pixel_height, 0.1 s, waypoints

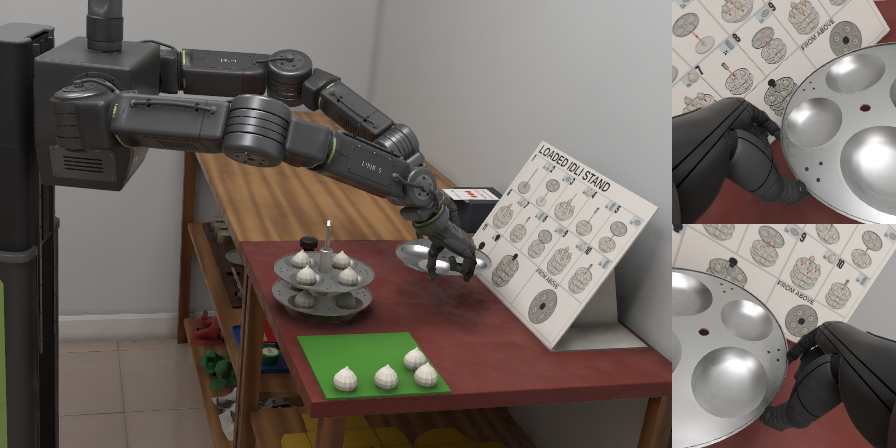R 262 614 1513, 0 99 17, 100 -1 4, 32, tips 10 8 104, 12 70 105, 5 37 62, -8 34 55, -17 33 50. L 256 614 1686, 1 99 -17, -100 0 -4, 33, tips 12 -8 105, 11 -73 105, 5 -36 61, -8 -34 55, -18 -33 49. Base. Camera 703, 3 33 94, 100 -9 0

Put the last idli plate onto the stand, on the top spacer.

R435233167500507500498t507503501i500500500m500500500r500501499l500501500 L427202168500503500499t500500500i501501500m500500500r500500500l500500500 B500500500
